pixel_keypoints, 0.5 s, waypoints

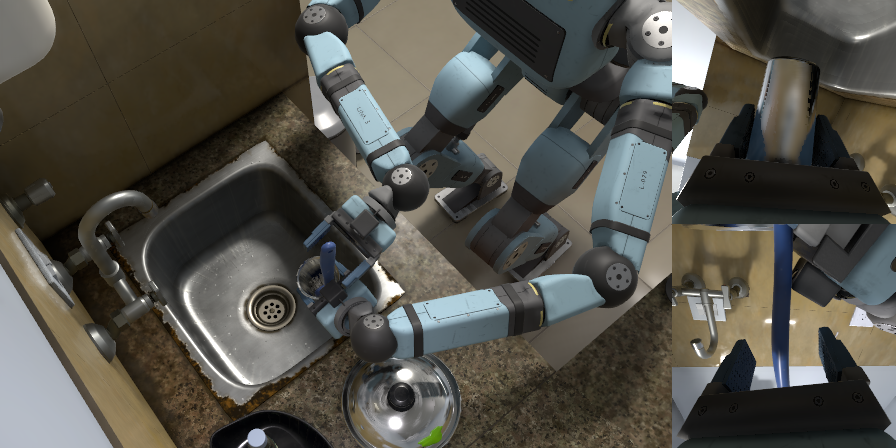R -10 60 1170, -71 69 -16, 70 70 -13, 75. L -25 103 1298, -50 -45 74, -74 66 -9, 64. Camera 2151, -5 -49 -87

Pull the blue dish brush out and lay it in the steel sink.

R545478500481537498505573502 L520641499469607500501565499
